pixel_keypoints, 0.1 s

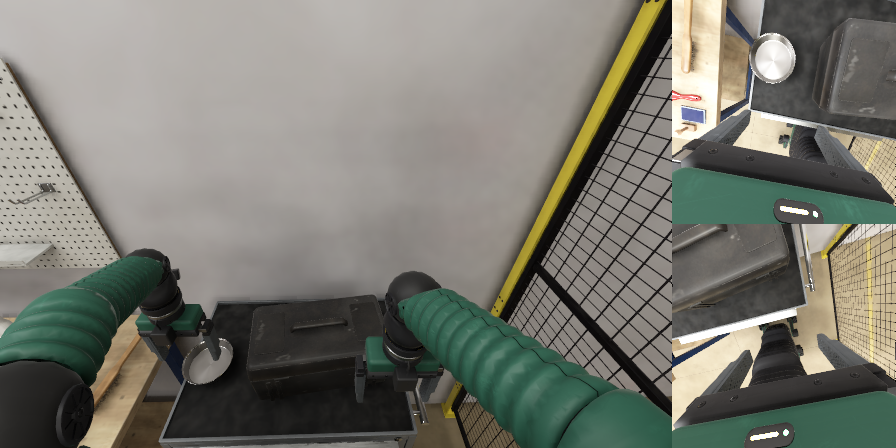R 105 316 510, 0 83 56, 100 -1 1, 110. L -334 295 621, 0 83 56, 100 -1 1, 110. Base. Camera 874, 0 -83 -56

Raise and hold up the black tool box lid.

R563699491520753492590752492 L335643492381692494325693494 B535494508
